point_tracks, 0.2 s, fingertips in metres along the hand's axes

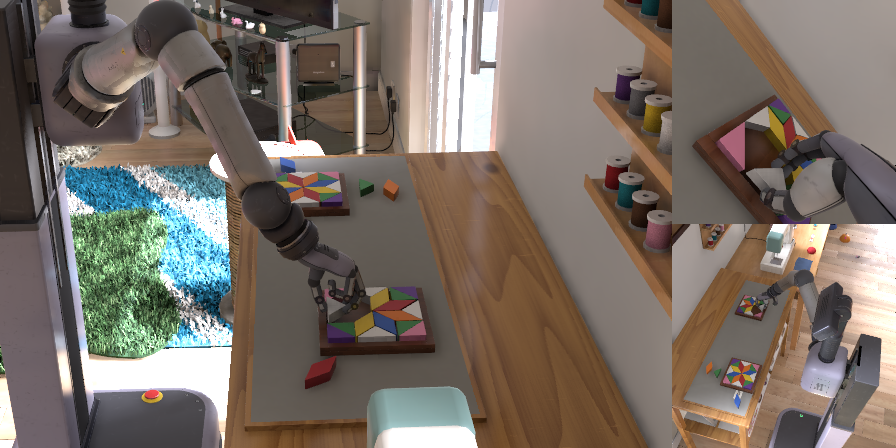R -2 122 1556, 1 90 44, 100 -3 5, 20, tips 12 23 104, 20 56 105, 5 56 105, -8 35 51. Base. Camera 839, -1 -90 -44
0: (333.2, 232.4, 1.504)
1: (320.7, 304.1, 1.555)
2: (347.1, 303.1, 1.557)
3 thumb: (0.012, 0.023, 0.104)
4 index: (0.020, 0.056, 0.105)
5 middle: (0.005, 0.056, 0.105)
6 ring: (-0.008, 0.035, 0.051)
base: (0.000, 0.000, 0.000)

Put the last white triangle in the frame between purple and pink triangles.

0: (332.1, 237.3, 1.507)
1: (324.7, 308.4, 1.559)
2: (341.2, 307.8, 1.560)
3 thumb: (0.013, 0.029, 0.103)
4 index: (0.020, 0.053, 0.105)
5 middle: (0.005, 0.054, 0.104)
6 ring: (-0.008, 0.034, 0.051)
